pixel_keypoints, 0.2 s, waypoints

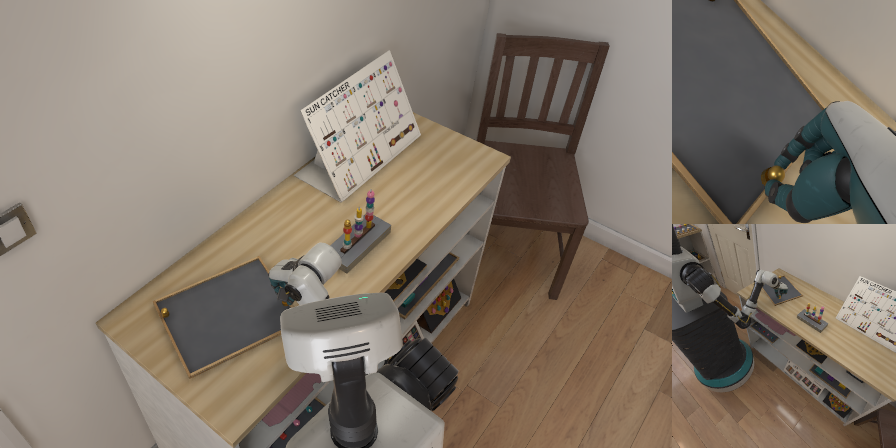R -123 180 1495, 0 69 72, -77 -46 44, 3, tips 15 34 124, 15 60 126, 6 44 69, -10 40 61, -21 40 55. Base. Camera 2063, 0 -70 -72

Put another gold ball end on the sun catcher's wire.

R460530507464581508460577505t501509497i501492497m500500498r500500498l500500498 B500500500
